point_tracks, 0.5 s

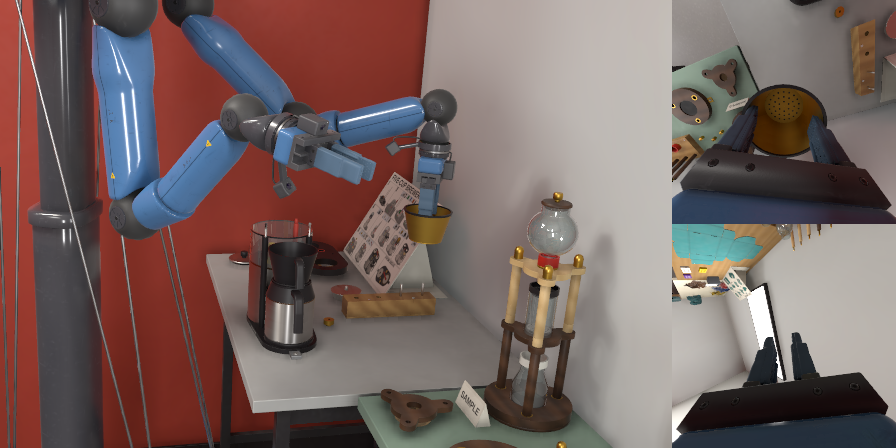R 34 -77 1128, 79 40 -46, 56 -19 81, 23. L 195 -25 1673, -7 96 27, 25 -25 94, 70. Base. Camera 781, 7 -96 -28
0: (294.4, 140.0, 1.183)
1: (350.7, 171.7, 1.111)
2: (366.7, 167.5, 1.145)
10: (432.6, 155.9, 1.640)
11: (429.7, 206.4, 1.715)
12: (423.6, 216.3, 1.631)
base: (0.000, 0.000, 0.000)

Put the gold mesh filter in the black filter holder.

0: (294.1, 139.7, 1.183)
1: (350.4, 171.5, 1.111)
2: (366.4, 167.3, 1.145)
10: (432.2, 156.0, 1.641)
11: (429.6, 206.2, 1.718)
12: (423.2, 216.7, 1.629)
base: (-0.012, 0.007, 0.000)
